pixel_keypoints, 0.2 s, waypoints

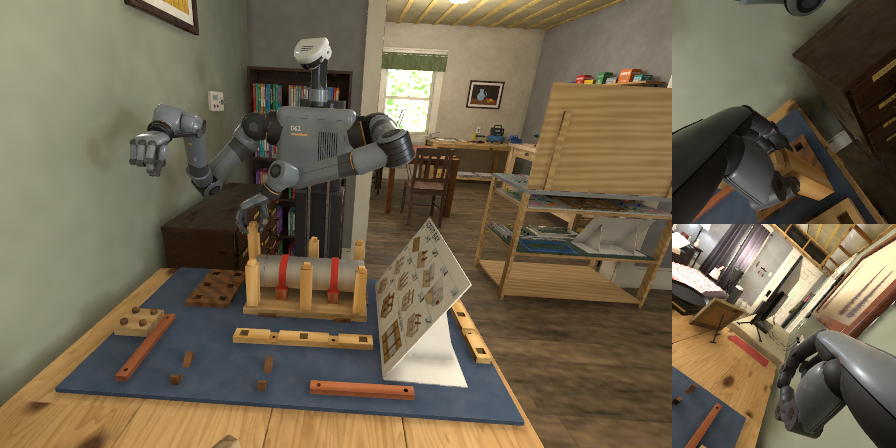R -470 -121 838, -4 100 -8, 4 -8 -100, 0, tips 16 40 107, 24 51 108, 6 44 69, -13 41 61. L -277 15 1108, -4 94 33, 100 6 -3, 26, tips 16 -26 123, 25 -68 125, 6 -69 125, -14 -62 121. Base. Camera 1322, 5 -94 -34

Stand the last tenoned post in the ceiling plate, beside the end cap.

R319359500317429500313426500t500501500i500498499m500500500r500500500 L427458498433510499424509499t505472490i498520494m500511496r500500500 B500500500
